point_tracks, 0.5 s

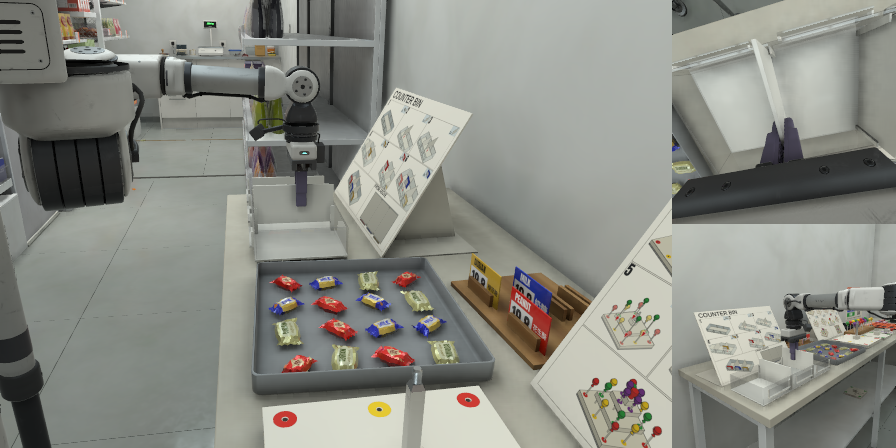R -71 -50 1062, -2 94 34, -17 -34 92, 3. Base. Camera 1247, 2 -94 -35
0: (300.0, 138.9, 1.021)
1: (300.5, 200.1, 1.051)
2: (299.2, 196.6, 1.073)
base: (0.000, 0.000, 0.000)

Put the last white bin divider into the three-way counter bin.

0: (300.2, 145.4, 1.025)
1: (300.6, 205.9, 1.056)
2: (299.5, 202.8, 1.075)
